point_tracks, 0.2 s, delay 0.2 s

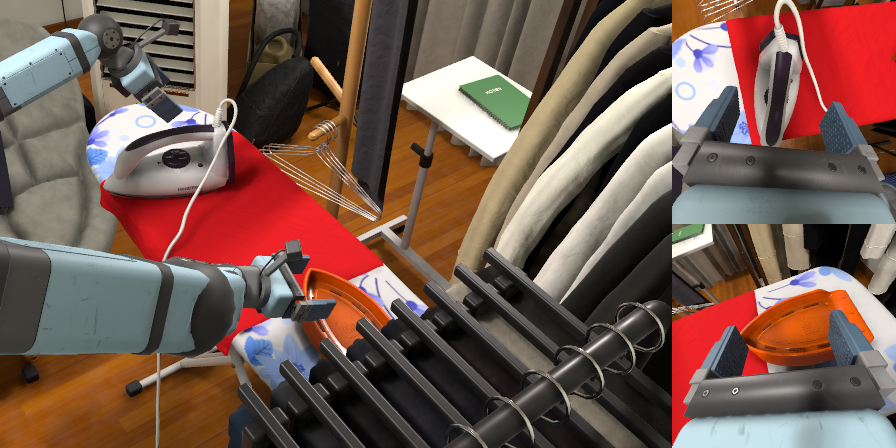R -40 104 1286, 79 4 61, 44 66 -61, 94. L -323 -240 1444, 47 47 75, 37 66 -65, 94. Camera 1814, 11 -73 -68
0: (249.7, 285.7, 1.212)
1: (297.4, 261.6, 1.320)
2: (325.7, 309.9, 1.251)
10: (120.1, 55.5, 1.354)
11: (170.6, 112.8, 1.407)
12: (157.0, 79.2, 1.481)

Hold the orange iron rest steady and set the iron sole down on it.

0: (250.7, 295.0, 1.216)
1: (298.3, 270.5, 1.324)
2: (326.1, 319.5, 1.255)
10: (119.9, 55.4, 1.354)
11: (170.4, 112.7, 1.406)
12: (156.8, 79.2, 1.481)
